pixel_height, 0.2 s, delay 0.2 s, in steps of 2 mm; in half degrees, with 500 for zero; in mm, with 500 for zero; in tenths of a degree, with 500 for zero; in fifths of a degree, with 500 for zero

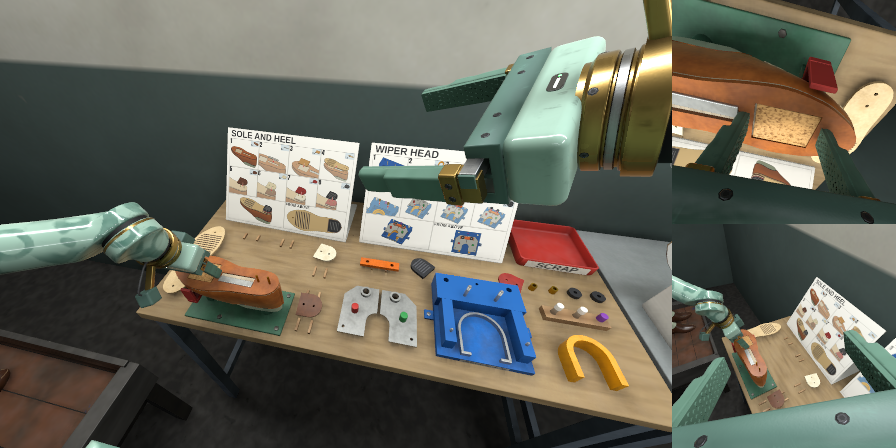R 67 111 234, -68 39 62, 56 -26 78, 110. L -299 483 359, 8 93 36, -98 0 21, 65. Base. Head 11 44. Camera 1428, 0 69 72, 100 0 0

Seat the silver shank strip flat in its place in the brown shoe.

R408134659 L201265480500517500493 B500500500
